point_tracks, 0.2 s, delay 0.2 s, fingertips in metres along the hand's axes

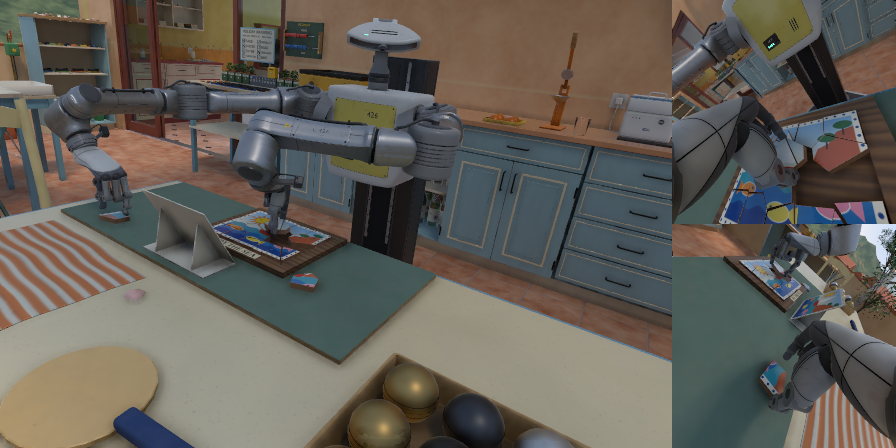R -545 -44 1050, -6 93 36, 88 22 -43, 41, tips 12 11 134, 16 90 136, 7 47 80, -11 43 71. L -135 -5 1019, -5 86 51, -14 50 -85, 33, tips 13 -14 134, 16 -78 136, 7 -48 68, -11 -46 61. Base. Camera 444, 8 -92 -37
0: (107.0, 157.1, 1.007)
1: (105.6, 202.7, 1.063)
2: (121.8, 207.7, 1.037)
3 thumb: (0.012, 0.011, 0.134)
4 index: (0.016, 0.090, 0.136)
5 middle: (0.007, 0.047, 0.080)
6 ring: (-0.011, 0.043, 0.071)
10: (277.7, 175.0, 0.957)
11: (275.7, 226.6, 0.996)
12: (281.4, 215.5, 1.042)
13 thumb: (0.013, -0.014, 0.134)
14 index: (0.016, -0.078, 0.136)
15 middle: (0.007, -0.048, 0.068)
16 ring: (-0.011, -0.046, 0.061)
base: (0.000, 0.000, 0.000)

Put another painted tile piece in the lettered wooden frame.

0: (107.7, 158.9, 1.008)
1: (106.1, 204.2, 1.064)
2: (122.4, 209.4, 1.039)
3 thumb: (0.013, 0.011, 0.134)
10: (279.1, 175.6, 0.959)
11: (277.4, 225.5, 1.004)
12: (281.3, 217.5, 1.037)
13 thumb: (0.012, -0.023, 0.133)
14 index: (0.017, -0.070, 0.134)
15 middle: (0.007, -0.048, 0.069)
